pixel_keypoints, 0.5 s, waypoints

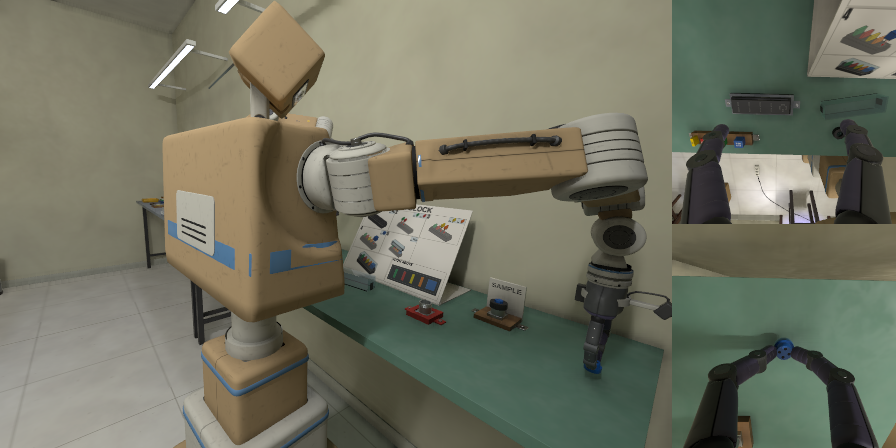R 477 249 557, -2 99 17, -78 9 -62, 15, tips 0 -16 145, 0 15 146. L -49 -54 1156, -3 99 17, 69 14 -71, 126, tips 0 75 146, 0 -74 147. Base. Camera 1168, 2 -99 -17

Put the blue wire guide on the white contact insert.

R684563651680641633673644657t500508497i500488496 L487430500499481500474475500 B500500500
